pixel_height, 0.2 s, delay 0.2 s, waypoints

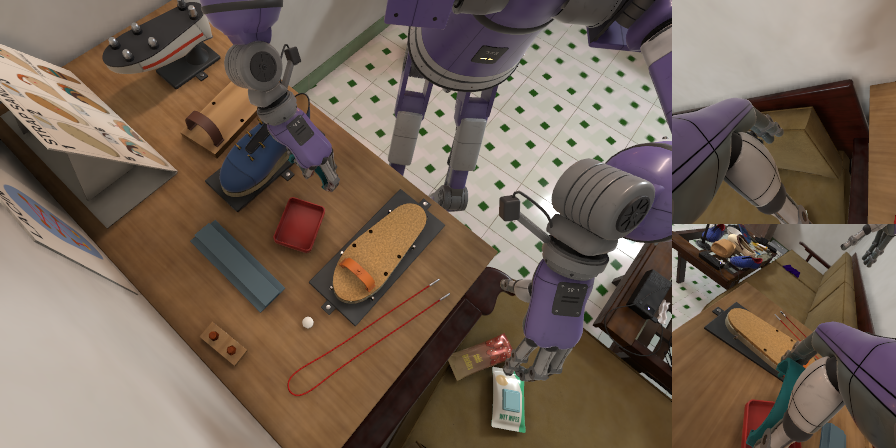R -15 655 388, -1 100 1, 75 1 -66, 87, tips 15 -6 124, 23 98 127, 6 95 125, -10 42 56. L 272 554 81, 0 100 0, 8 0 100, 96, tips 15 12 123, 21 -106 124, 4 -106 125, -13 -107 122. Base. Camera 814, 4 92 38, 100 -5 0

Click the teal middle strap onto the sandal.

R350216128499497499486t501520502i500497501m500491500r500500500 L510325259500500500500 B500500500
